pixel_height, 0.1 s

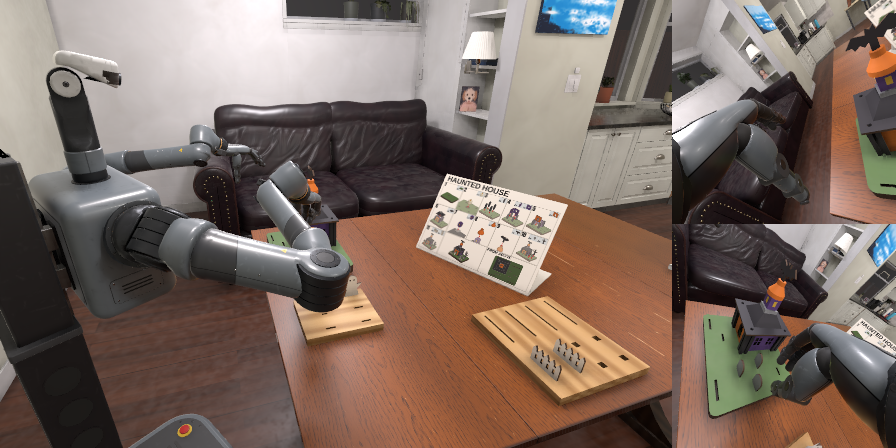R -95 458 1013, -6 98 16, 44 -12 89, 26, tips 17 26 123, 25 68 125, 6 68 125, -13 40 66. L -320 401 1340, 23 94 25, -63 34 -69, 96, tips 17 13 122, 29 -106 123, 6 -107 125, -18 -107 121. Base. Camera 673, 0 42 91, 100 -1 0

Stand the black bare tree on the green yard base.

R305222223498483498499t500500500i500500500r500501499 L249170272500500500500 B500500500
